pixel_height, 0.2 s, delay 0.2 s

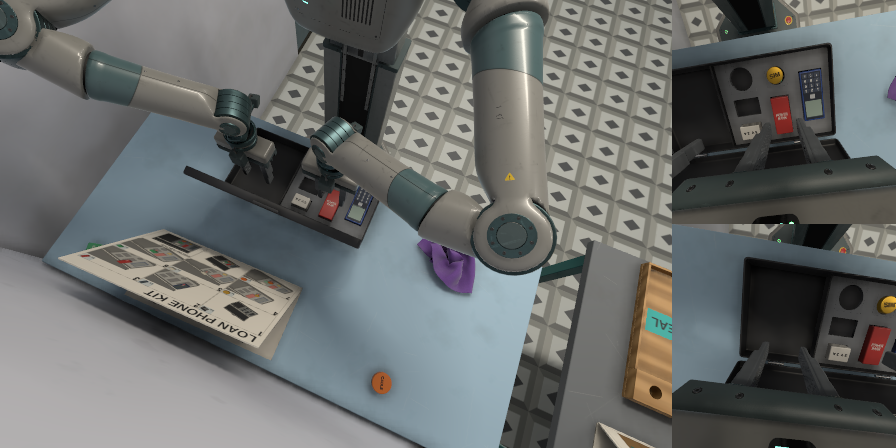R -184 814 409, 1 100 0, 91 0 -41, 56. L 13 801 340, 0 100 0, 91 0 -41, 46. Base. Camera 903, 3 95 31, 100 -3 0

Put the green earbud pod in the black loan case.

R256170102500502500540 L335198104500502500528 B500500500
